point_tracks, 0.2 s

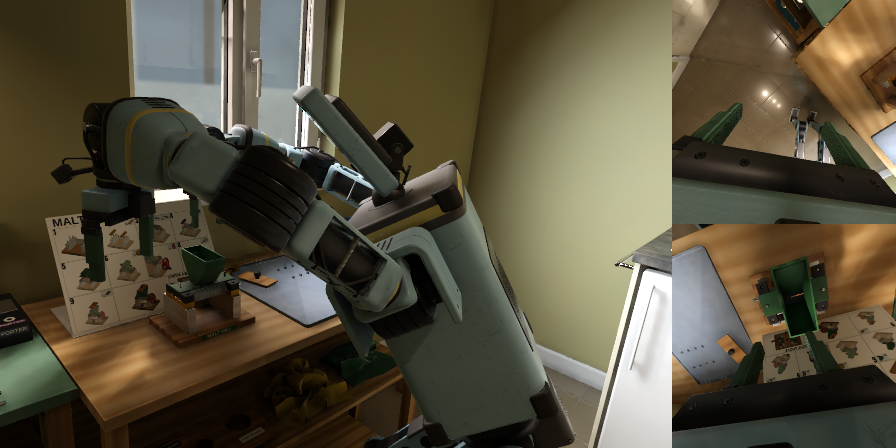R -331 -8 1241, -7 96 27, -74 13 -66, 58. L -337 57 764, -7 96 28, 23 -25 94, 110. Base. Camera 627, 7 -96 -28
0: (206.4, 173.8, 1.209)
1: (220.1, 217.9, 1.267)
2: (192.4, 221.8, 1.216)
10: (118.7, 184.8, 0.731)
11: (147.1, 246.7, 0.825)
12: (94.2, 273.5, 0.703)
base: (0.000, 0.000, 0.000)

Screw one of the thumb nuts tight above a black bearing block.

0: (210.8, 166.4, 1.255)
1: (223.4, 209.5, 1.311)
2: (197.8, 212.5, 1.264)
10: (118.7, 184.8, 0.731)
11: (147.1, 246.7, 0.825)
12: (94.2, 273.3, 0.703)
